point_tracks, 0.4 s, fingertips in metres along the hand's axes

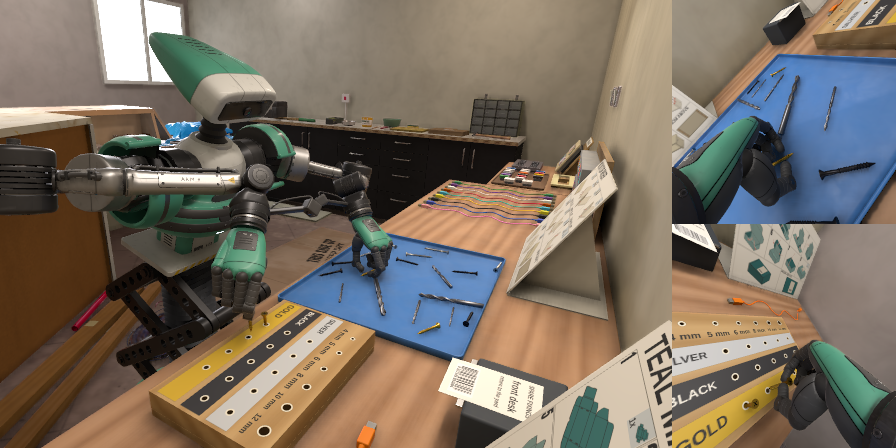R -138 146 639, -12 97 20, 10 21 -97, 0, tips 17 35 106, 19 52 108, 7 44 67, -10 42 60, -21 40 55. L 71 122 970, -9 95 28, -63 -27 73, 6, tips 18 -32 106, 18 -63 108, 7 -43 74, -10 -40 66, -21 -39 59. Base. Camera 426, 4 -95 -32
0: (252.8, 242.4, 0.616)
1: (247.1, 313.8, 0.649)
2: (245.7, 319.3, 0.630)
3 thumb: (0.017, 0.035, 0.106)
4 index: (0.019, 0.052, 0.108)
5 middle: (0.007, 0.044, 0.067)
6 ring: (-0.010, 0.042, 0.060)
7 little: (-0.021, 0.040, 0.055)
10: (370.8, 226.3, 0.935)
11: (361.2, 272.6, 0.979)
12: (368.9, 276.6, 0.960)
13 thumb: (0.018, -0.032, 0.106)
14 index: (0.018, -0.063, 0.108)
15 middle: (0.007, -0.043, 0.074)
16 ring: (-0.010, -0.040, 0.066)
17 little: (-0.021, -0.039, 0.059)
base: (0.000, 0.000, 0.000)

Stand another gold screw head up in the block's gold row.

0: (249.6, 250.3, 0.617)
1: (244.1, 320.9, 0.651)
2: (242.5, 326.8, 0.631)
3 thumb: (0.018, 0.038, 0.105)
4 index: (0.020, 0.050, 0.106)
5 middle: (0.006, 0.044, 0.067)
10: (370.4, 228.6, 0.937)
11: (360.9, 274.7, 0.981)
12: (368.6, 278.9, 0.961)
13 thumb: (0.018, -0.031, 0.107)
15 middle: (0.007, -0.043, 0.073)
